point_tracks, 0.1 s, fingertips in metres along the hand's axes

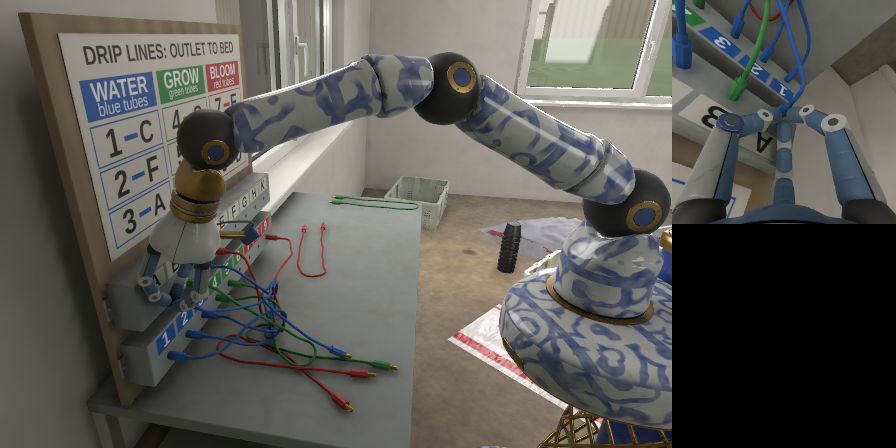R -238 108 628, -34 83 44, -3 46 -89, 7, tips 0 -12 145, 11 6 146, -8 5 144. Base. Camera 529, 0 -92 -40
0: (187.8, 229.1, 0.575)
1: (175.3, 291.4, 0.639)
2: (168.6, 302.5, 0.616)
3 thumb: (0.000, -0.012, 0.145)
4 index: (0.011, 0.006, 0.146)
5 middle: (-0.008, 0.005, 0.144)
base: (0.000, 0.000, 0.000)

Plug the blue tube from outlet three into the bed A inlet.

0: (192.5, 232.4, 0.576)
1: (179.2, 290.1, 0.647)
2: (170.0, 307.7, 0.611)
3 thumb: (0.000, -0.019, 0.147)
4 index: (0.016, 0.009, 0.147)
5 middle: (-0.015, 0.009, 0.147)
